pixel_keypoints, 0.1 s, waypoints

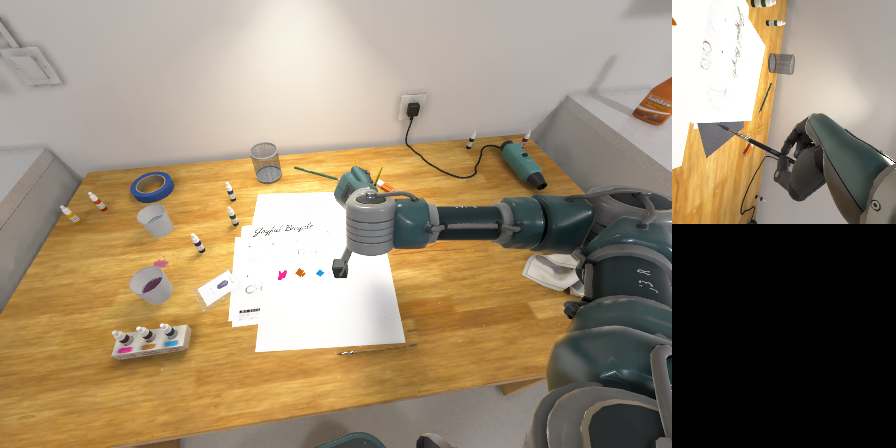R 72 -56 623, 54 -6 84, -73 -53 43, 0, tips 18 36 107, 19 53 108, 7 44 67, -10 42 60, -22 41 54. Base. Head -17 50. Camera 614, 0 -64 -77

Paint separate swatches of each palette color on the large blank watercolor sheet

R534456516564462510554453514t500504498i500497498m500500499r500500499l501499500 B500500500 E503500
